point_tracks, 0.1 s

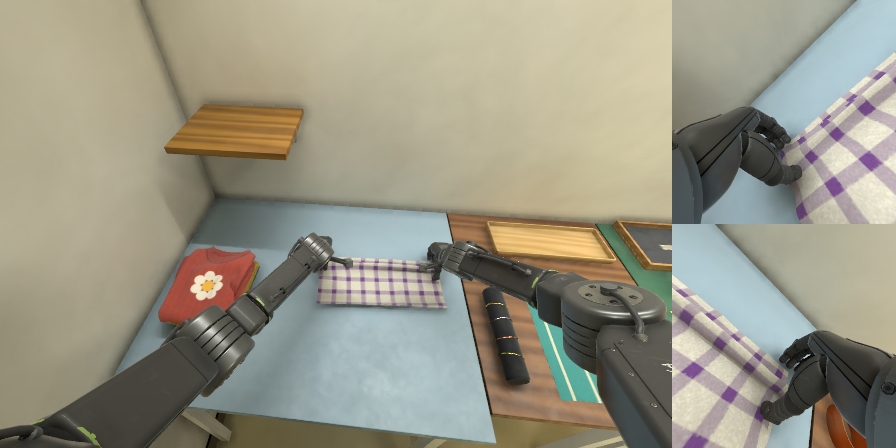R 272 119 848, 1 65 76, 7 -76 64, 55, tips 13 1 103, 18 68 105, 3 69 105, -11 68 102, -24 70 92. L -28 103 862, 1 64 77, -7 76 -64, 32, tips 12 -16 104, 18 -60 105, 3 -60 105, -11 -60 102, -23 -62 92. Base. Camera 706, 0 -70 -72
0: (442.9, 239.3, 0.757)
1: (433.5, 276.7, 0.824)
2: (429.8, 254.1, 0.872)
3: (0.013, 0.001, 0.103)
4: (0.018, 0.068, 0.105)
5: (0.003, 0.069, 0.105)
6: (-0.011, 0.068, 0.102)
7: (-0.024, 0.070, 0.092)
10: (323.7, 233.1, 0.771)
11: (324.3, 266.7, 0.846)
12: (326.0, 251.5, 0.879)
13: (0.012, -0.016, 0.104)
14: (0.018, -0.060, 0.105)
15: (0.003, -0.060, 0.105)
16: (-0.011, -0.060, 0.102)
17: (-0.023, -0.062, 0.092)
base: (0.000, 0.000, 0.000)

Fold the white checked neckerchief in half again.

0: (442.3, 238.9, 0.760)
1: (432.8, 275.5, 0.829)
2: (429.4, 254.1, 0.875)
3: (0.013, 0.005, 0.104)
5: (0.003, 0.068, 0.104)
7: (-0.023, 0.070, 0.091)
10: (323.6, 233.4, 0.774)
11: (324.4, 265.0, 0.853)
12: (325.7, 253.1, 0.879)
13: (0.013, -0.028, 0.102)
14: (0.018, -0.055, 0.104)
15: (0.003, -0.058, 0.104)
16: (-0.011, -0.055, 0.102)
17: (-0.023, -0.057, 0.092)
